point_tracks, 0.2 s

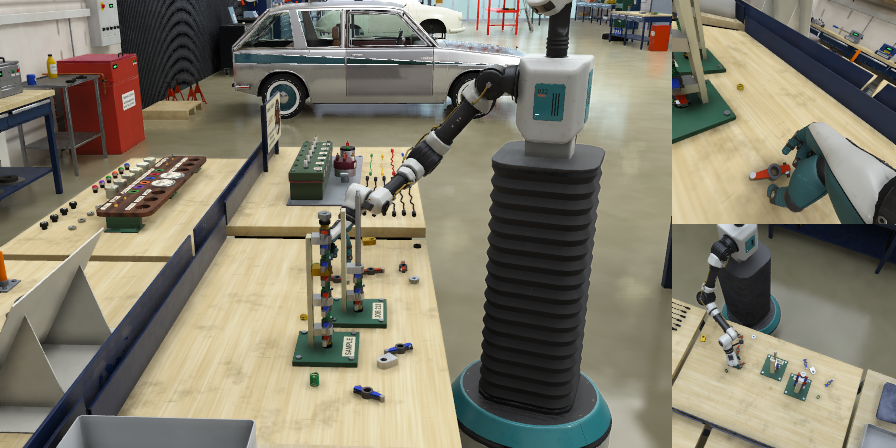R 5 124 2088, 13 99 6, -91 14 -38, 31, tips 15 15 124, 15 79 125, 6 43 74, -10 40 66, -21 40 59. Base. Camera 1587, -1 -95 -32
0: (331.6, 224.7, 2.080)
1: (344.4, 262.5, 2.098)
2: (329.0, 265.3, 2.078)
3: (0.015, 0.015, 0.124)
4: (0.015, 0.079, 0.125)
5: (0.006, 0.043, 0.074)
6: (-0.010, 0.040, 0.066)
7: (-0.021, 0.040, 0.059)
base: (0.000, 0.000, 0.000)

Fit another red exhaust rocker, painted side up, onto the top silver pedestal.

0: (330.9, 225.3, 2.102)
1: (345.4, 262.8, 2.103)
2: (329.8, 265.4, 2.084)
5: (0.007, 0.044, 0.074)
7: (-0.022, 0.040, 0.059)
